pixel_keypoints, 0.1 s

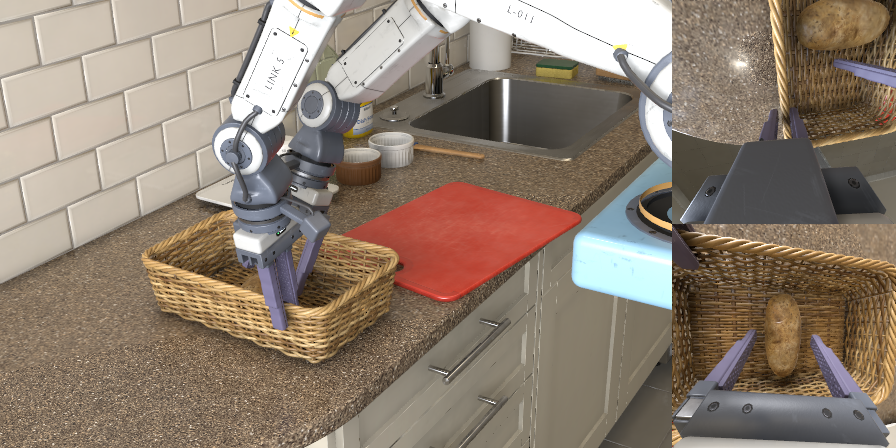R -87 68 1294, -32 92 24, -75 -40 52, 80. L -62 111 1156, 14 84 52, 56 -50 66, 16. Camera 641, -4 -91 -40

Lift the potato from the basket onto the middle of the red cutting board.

R459479505459619506408573505 L433513501457624499443644503
